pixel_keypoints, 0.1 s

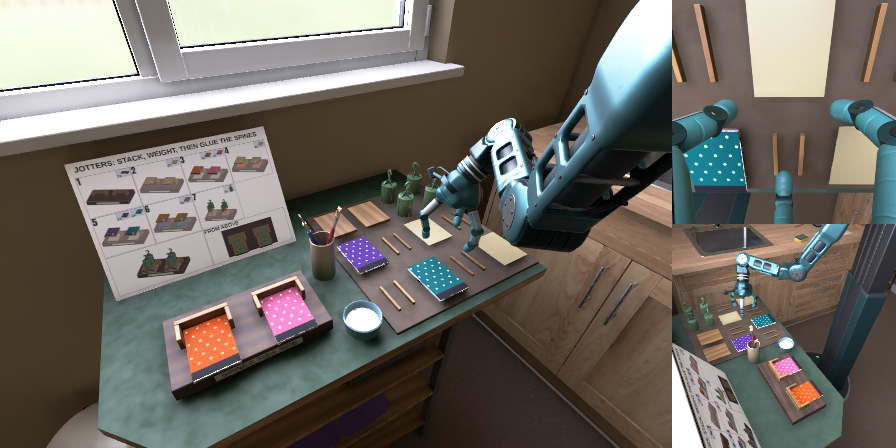R 272 22 794, 2 81 59, 100 1 -4, 94, tips 0 -56 152, 48 28 153, -47 27 152. Base. Camera 551, -2 -81 -59

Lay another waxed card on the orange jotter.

R649444490614510491661510491t500500500i500500500m500500500 B500500500
